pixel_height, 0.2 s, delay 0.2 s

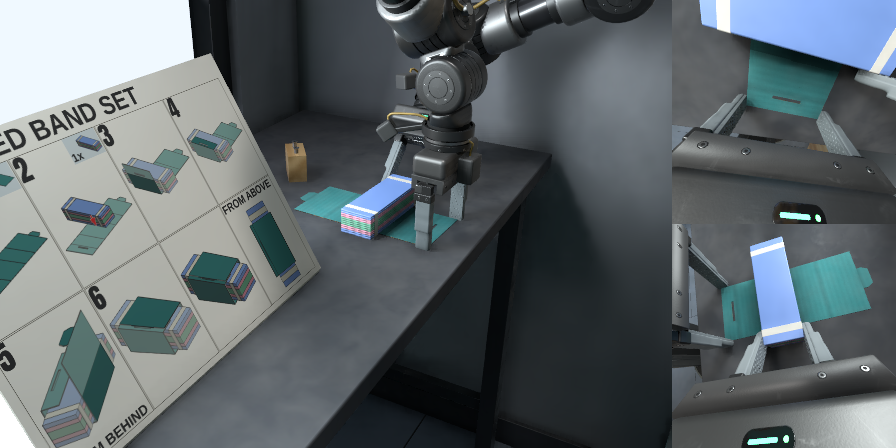R 104 439 998, -37 75 -55, -83 0 56, 49. L 147 455 888, 0 100 0, 54 0 84, 98. Base. Camera 467, 0 45 89, 100 0 0

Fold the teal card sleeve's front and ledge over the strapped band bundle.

R404185025503500498487 L436211032484500475489 B500500500
